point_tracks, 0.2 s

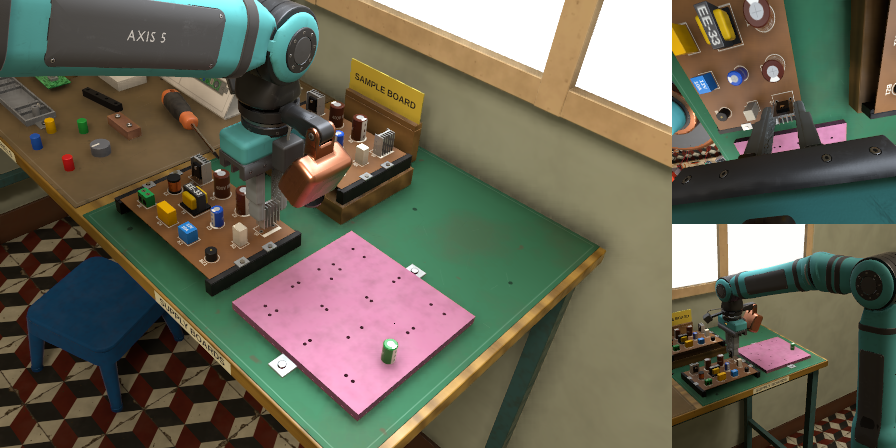R -87 -25 825, -7 77 64, 71 -41 58, 26. Camera 561, 7 -77 -63
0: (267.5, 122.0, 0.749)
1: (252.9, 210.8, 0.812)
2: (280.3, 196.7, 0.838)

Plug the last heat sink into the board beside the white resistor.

0: (267.9, 124.7, 0.751)
1: (261.1, 209.0, 0.821)
2: (273.1, 202.9, 0.833)
